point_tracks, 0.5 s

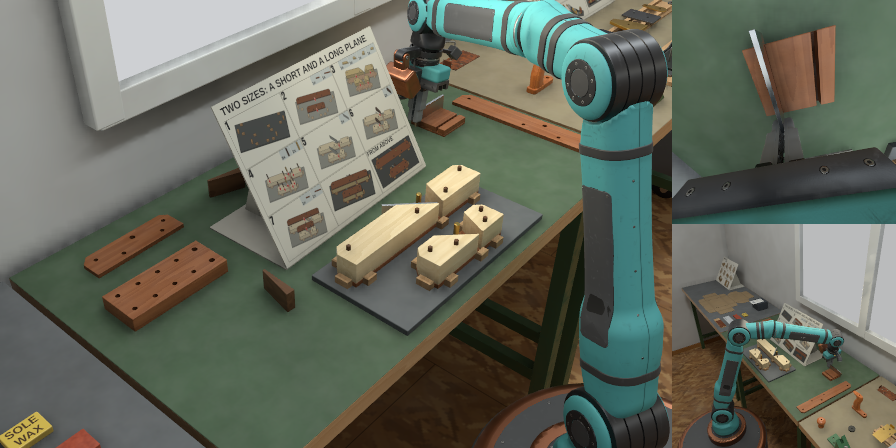R 172 -236 1737, -11 87 49, 75 39 -54, 4. Base. Camera 1730, -1 -80 -60
0: (423.0, 60.9, 1.679)
1: (409.8, 112.5, 1.744)
2: (418.6, 116.0, 1.731)
base: (0.000, 0.000, 0.000)

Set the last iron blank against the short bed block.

0: (436.9, 44.2, 1.627)
1: (423.2, 98.0, 1.692)
2: (430.4, 101.2, 1.680)
